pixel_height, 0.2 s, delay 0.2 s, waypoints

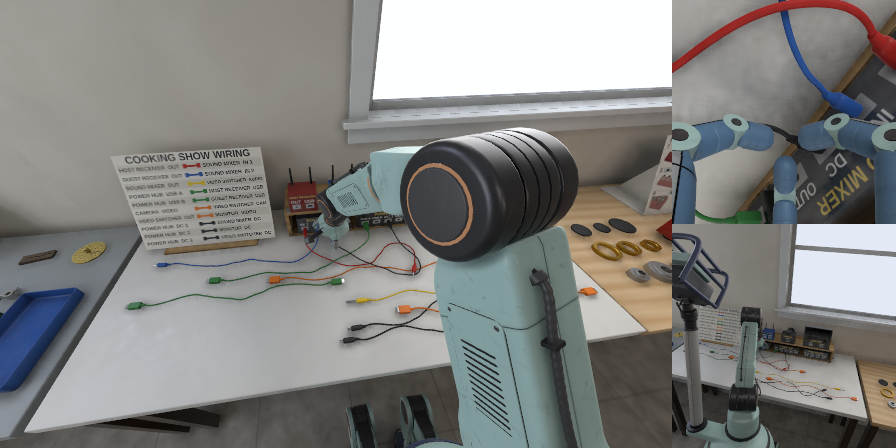R -13 562 506, -6 92 39, -15 -39 91, 21, tips 0 -17 133, 17 11 133, -16 10 133. Base. Head -8 45. Camera 596, 0 71 71, 100 0 0

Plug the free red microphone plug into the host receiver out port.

R334235062493471493496t500500500i499498500m501498499 B500500500 E500500
